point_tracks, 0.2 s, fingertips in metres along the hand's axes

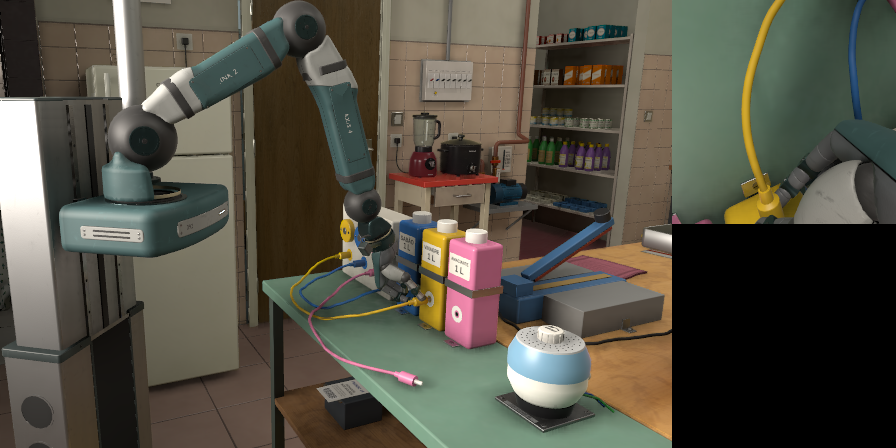R 171 158 1225, 78 61 -12, -32 57 75, 4, tips 17 33 124, 16 60 125, 6 45 63. Base. Camera 488, 1 -98 -22
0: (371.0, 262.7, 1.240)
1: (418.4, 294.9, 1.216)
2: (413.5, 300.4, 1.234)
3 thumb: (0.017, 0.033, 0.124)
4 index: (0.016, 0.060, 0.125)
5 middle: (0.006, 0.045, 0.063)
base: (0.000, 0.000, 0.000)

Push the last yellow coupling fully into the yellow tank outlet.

0: (374.1, 261.7, 1.242)
1: (421.1, 294.2, 1.219)
2: (417.0, 298.7, 1.234)
3 thumb: (0.018, 0.058, 0.114)
4 index: (0.021, 0.036, 0.114)
5 middle: (0.006, 0.044, 0.063)
